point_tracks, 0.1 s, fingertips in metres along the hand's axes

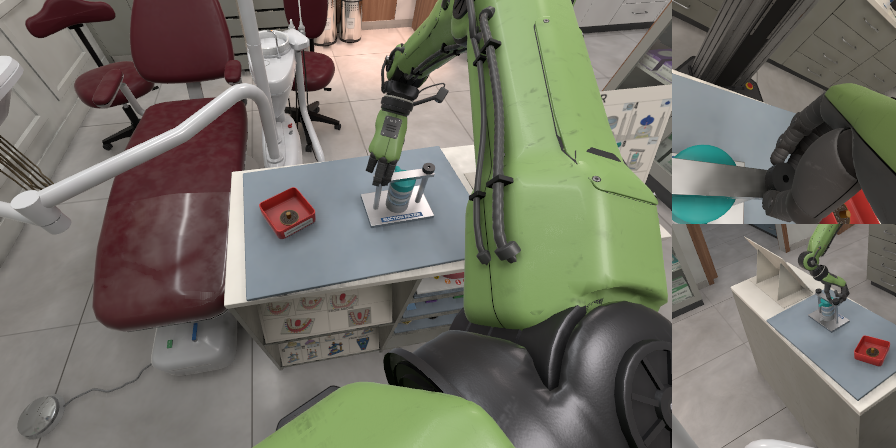R 106 -113 676, -10 53 84, -27 80 -54, 22, tips 15 27 124, 23 64 125, 6 64 124, -10 40 65. Base. Camera 630, 0 -59 -81
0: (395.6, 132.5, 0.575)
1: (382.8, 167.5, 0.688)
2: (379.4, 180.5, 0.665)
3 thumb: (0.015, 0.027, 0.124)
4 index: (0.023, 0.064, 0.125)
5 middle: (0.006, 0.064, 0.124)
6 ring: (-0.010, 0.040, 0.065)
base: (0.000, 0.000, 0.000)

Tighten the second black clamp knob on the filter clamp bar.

0: (393.8, 133.0, 0.575)
1: (382.1, 170.7, 0.682)
2: (379.6, 177.7, 0.670)
3 thumb: (0.021, 0.071, 0.101)
4 index: (0.021, 0.044, 0.117)
5 middle: (0.005, 0.044, 0.114)
6 ring: (-0.010, 0.040, 0.063)
